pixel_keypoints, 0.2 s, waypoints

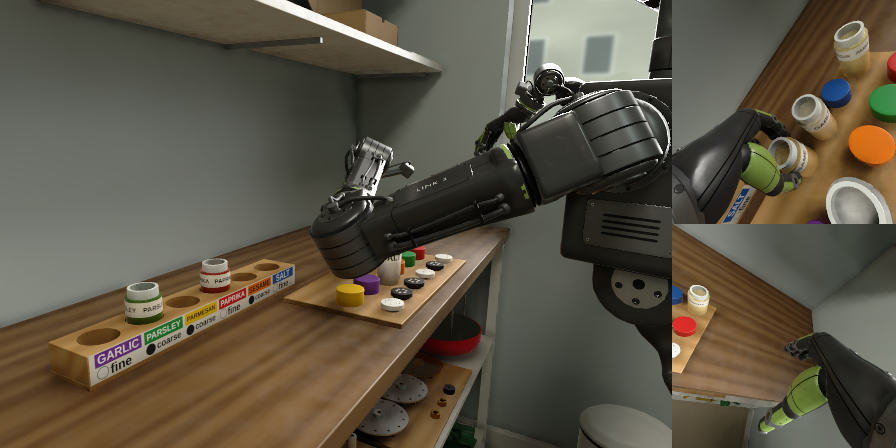R 426 -172 1237, -1 98 21, -70 -16 69, 96, tips 15 -12 123, 21 106 124, 4 106 125, -13 107 122, -28 104 102. L 24 46 1026, -2 98 20, 51 18 -84, 48, tips 15 -14 125, 24 -78 125, 7 -75 126, -10 -40 66, -22 -39 59. Base. Camera 333, 2 -98 -21

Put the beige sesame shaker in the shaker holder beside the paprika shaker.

R664332500681403500640399500 L510435494515521502503514487t501472494i499515498m499512496r500500496l501499496 B500500500
